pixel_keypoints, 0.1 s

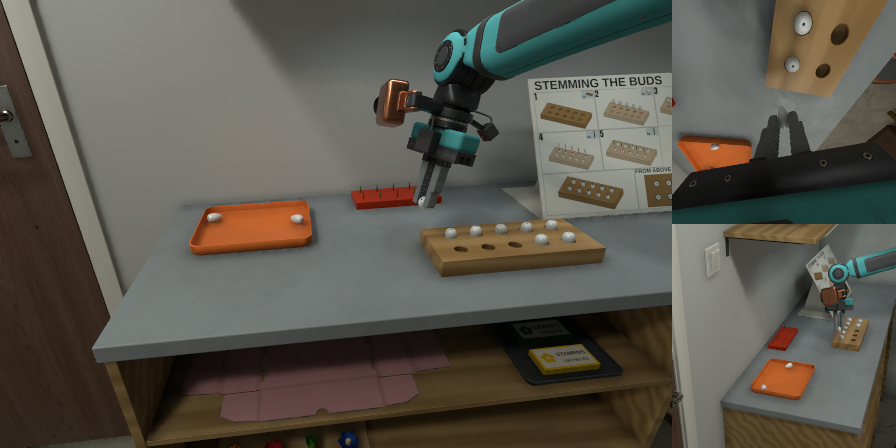R 154 -43 687, -23 93 28, 53 36 -77, 14. Camera 1155, -3 -90 -43

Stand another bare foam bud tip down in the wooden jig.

R661369485617459481626469482
